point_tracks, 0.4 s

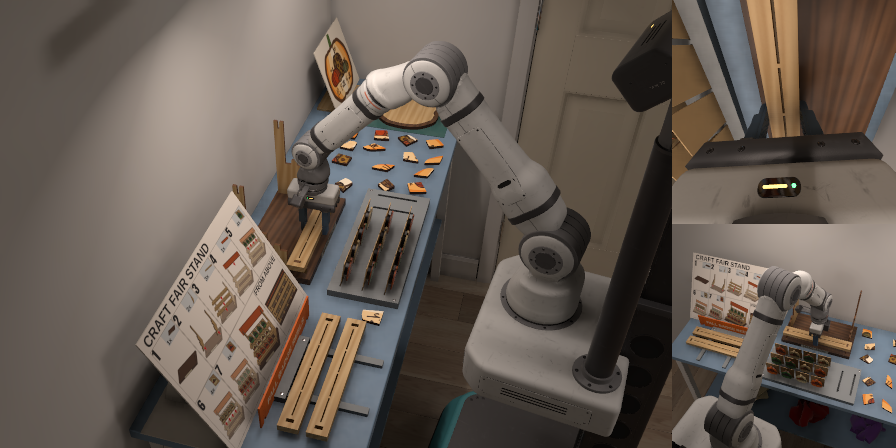R -50 7 1817, 1 75 66, -96 -17 22, 41. Camera 2010, -1 -76 -65
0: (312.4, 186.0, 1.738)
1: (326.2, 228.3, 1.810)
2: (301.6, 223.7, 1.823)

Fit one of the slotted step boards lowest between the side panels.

0: (313.9, 186.4, 1.737)
1: (320.0, 227.2, 1.813)
2: (311.4, 225.6, 1.818)
